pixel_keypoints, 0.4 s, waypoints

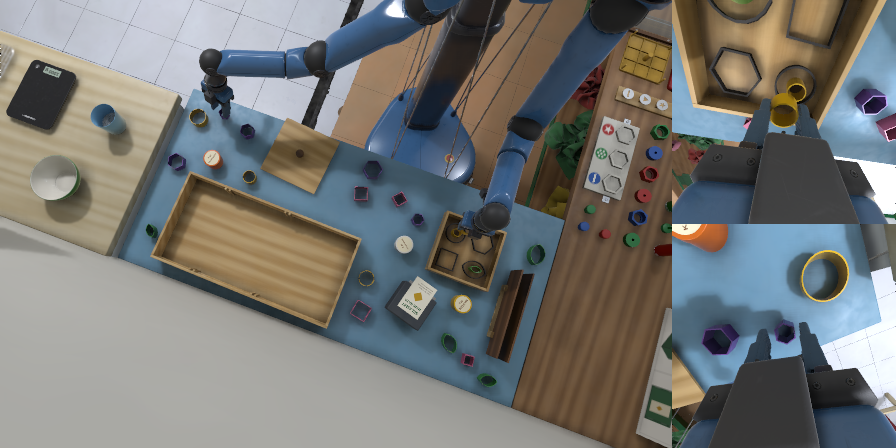R -399 -397 1389, -16 35 92, -81 -58 8, 41. L 429 13 1305, 0 15 99, -95 -32 5, 36. Base. Camera 1371, 0 -15 -99

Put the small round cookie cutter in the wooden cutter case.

R381293500392335500378320500 L636500502617504502630512502 B500500500
